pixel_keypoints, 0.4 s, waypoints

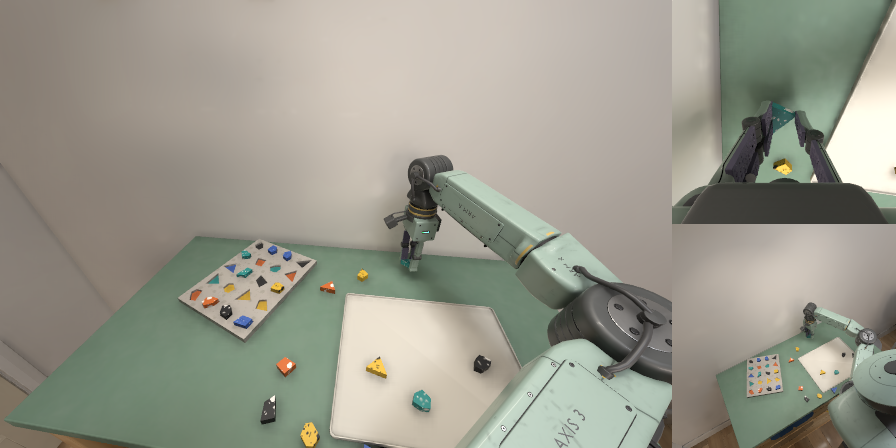R 201 97 657, 0 84 54, 8 54 -84, 28. Base. Camera 492, 0 -84 -54

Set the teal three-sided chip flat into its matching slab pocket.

R524492473523543471520557481 B500500500
